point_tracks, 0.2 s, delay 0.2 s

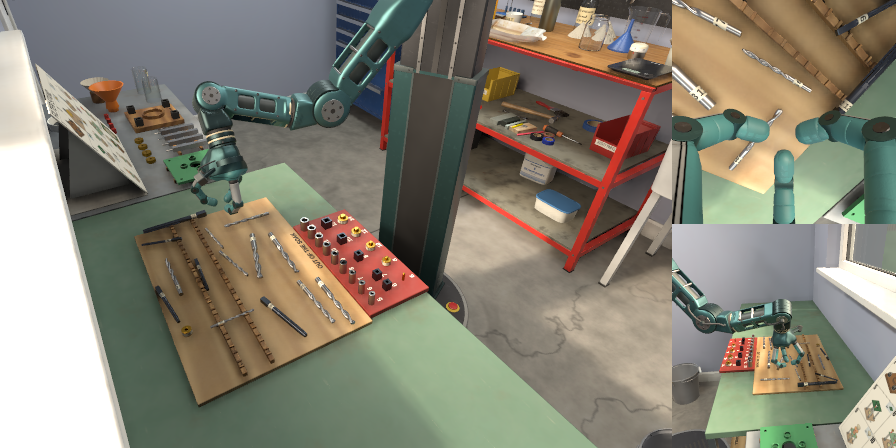R -265 -42 1025, -18 79 58, -64 -54 54, 25, tips 0 -23 137, 17 10 136, -17 10 136. Base. Camera 657, 1 -80 -60
0: (223.4, 160.4, 0.955)
1: (226.9, 210.2, 1.013)
2: (217.3, 200.2, 1.037)
3: (0.000, -0.023, 0.137)
4: (0.017, 0.010, 0.136)
5: (-0.017, 0.010, 0.136)
base: (0.000, 0.000, 0.000)

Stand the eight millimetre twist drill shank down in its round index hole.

0: (220.4, 159.3, 0.969)
1: (230.3, 208.1, 1.027)
2: (225.0, 200.2, 1.054)
3: (0.000, -0.019, 0.136)
4: (0.017, 0.010, 0.137)
5: (-0.018, 0.010, 0.136)
